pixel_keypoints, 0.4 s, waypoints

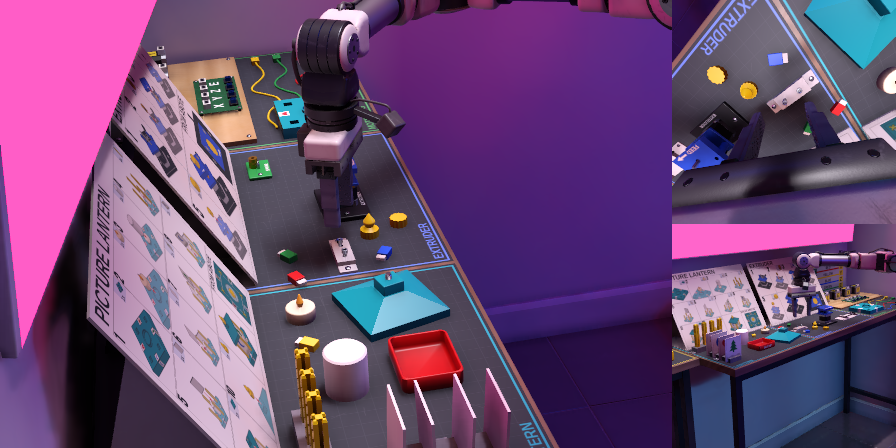R 4 -23 1483, 6 88 48, -27 48 -84, 53. Camera 763, -7 -87 -48

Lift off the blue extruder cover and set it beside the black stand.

R495307508531417501468447514
